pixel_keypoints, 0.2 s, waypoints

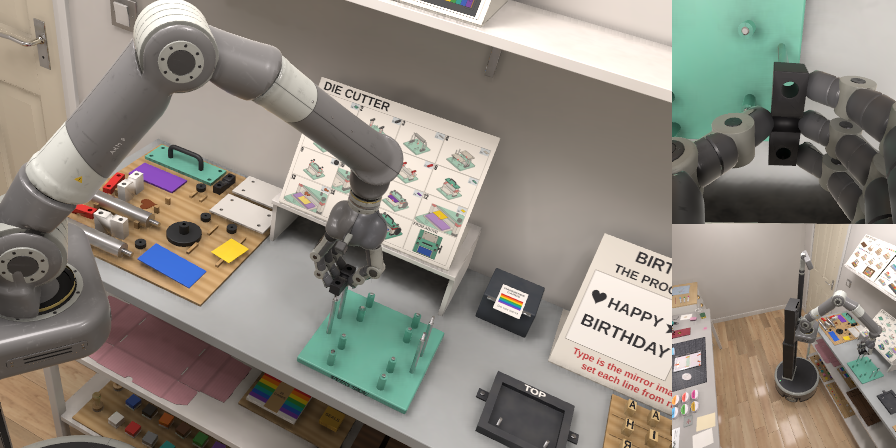R 19 100 1277, -18 77 61, -89 -39 24, 17, tips 0 -20 175, 30 22 177, 0 20 177, -30 20 177. Camera 1011, 15 -78 -60

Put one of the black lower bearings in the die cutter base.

R520508502513579503503572500t500509496i500494498m500492498r500494498
